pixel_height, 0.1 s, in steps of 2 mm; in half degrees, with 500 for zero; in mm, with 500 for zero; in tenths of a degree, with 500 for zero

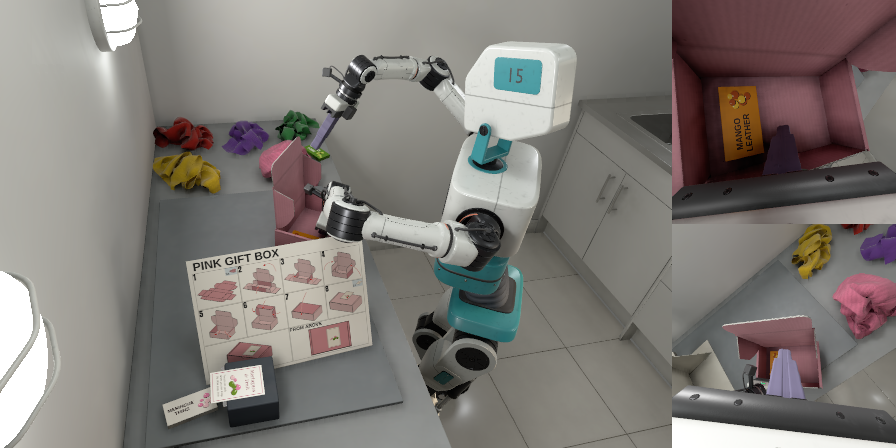R -16 741 1289, -46 88 -8, 46 32 83, 0. L 16 1022 1227, -14 89 44, 33 -38 87, 0. Base. Camera 1932, 4 63 78, 100 -6 0

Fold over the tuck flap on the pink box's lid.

R304137603504487494500 L322234446497500499500 B500500500
